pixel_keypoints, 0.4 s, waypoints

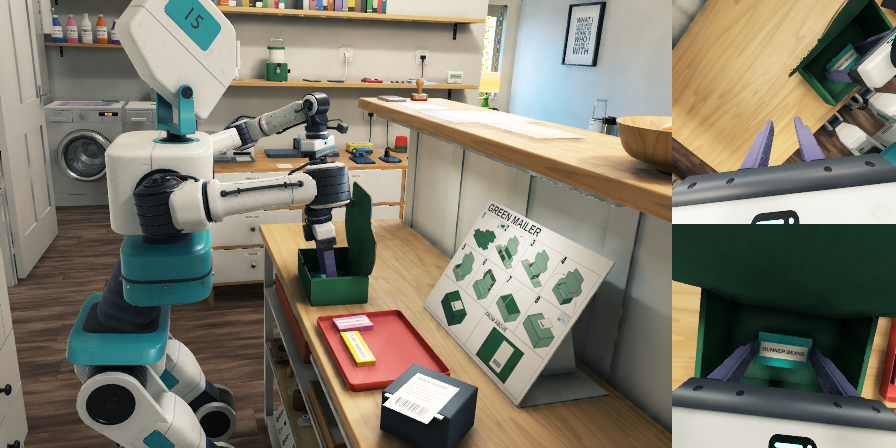R -17 146 1499, 14 94 33, 21 29 -93, 94. L -43 -81 1665, 5 96 26, -40 26 -88, 38. Base. Camera 1400, 3 -96 -29

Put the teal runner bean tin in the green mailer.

R486519500487568505498598496 L482395500480460500488453500 B500500500
